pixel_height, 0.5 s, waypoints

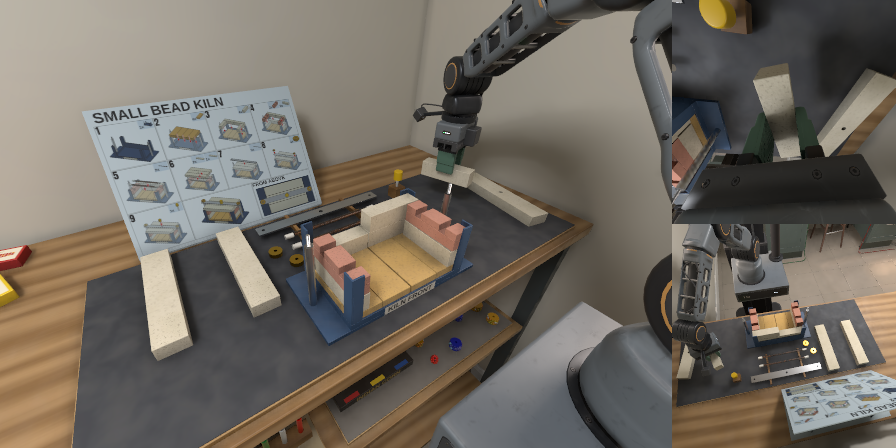R 258 292 658, 0 100 0, 66 0 75, 29. Base. Camera 410, -1 57 82, 100 1 0

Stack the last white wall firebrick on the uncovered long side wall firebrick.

R408151194500429500486 B500500500
